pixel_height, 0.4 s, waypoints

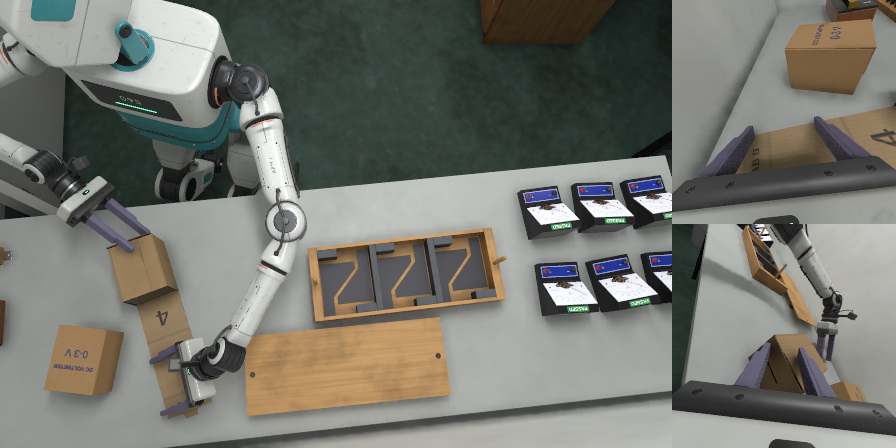R -475 1134 253, 73 37 -57, -29 -59 -76, 50. L -408 1205 -85, -72 63 -28, -32 6 95, 110. Base. Camera 1227, 0 97 25, 100 0 0

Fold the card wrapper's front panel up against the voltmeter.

R125241101502500501499 L162385015499500498501 B500500500
